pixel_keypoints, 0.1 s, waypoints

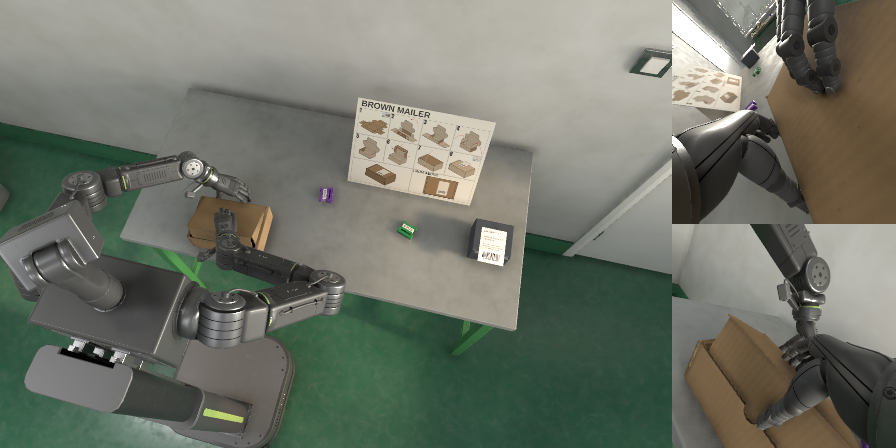R -351 13 1487, -17 14 98, -18 -98 11, 73, tips 12 -5 105, 18 81 106, 3 82 105, -10 77 102, -23 79 90. L -336 -78 1578, 3 41 91, -99 -14 9, 81, tips 12 11 103, 17 -81 106, 3 -89 105, -11 -90 102, -23 -88 85. Base. Camera 2237, -3 -41 -91

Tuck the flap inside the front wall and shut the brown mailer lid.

R383496500388533496384485502t500499500i500500500m500502500r500502500l500501500 L388436500383460500411466500t500500500i501501500m500500500r500500500 B500500500
